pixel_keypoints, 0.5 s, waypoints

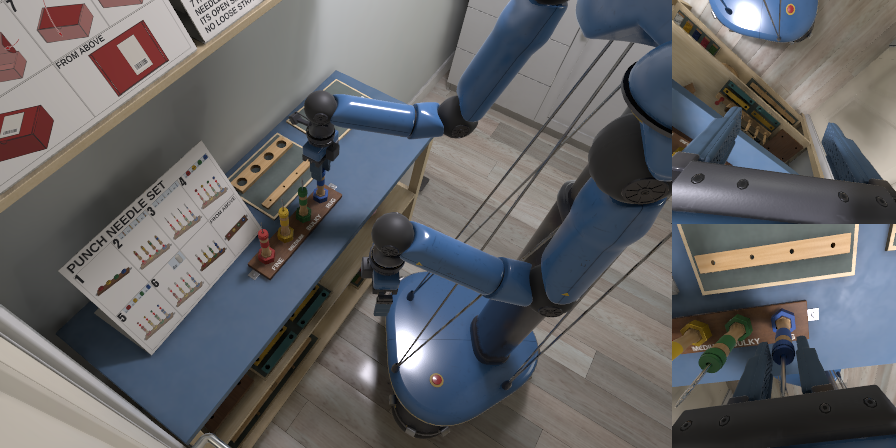R -40 -141 1303, -2 55 83, 52 -70 48, 30. L 94 140 1061, -3 55 83, -1 84 -55, 94. Base. Camera 1143, 3 -55 -84

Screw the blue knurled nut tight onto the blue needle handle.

R484372500481425504487414497 L549555500 B500500500
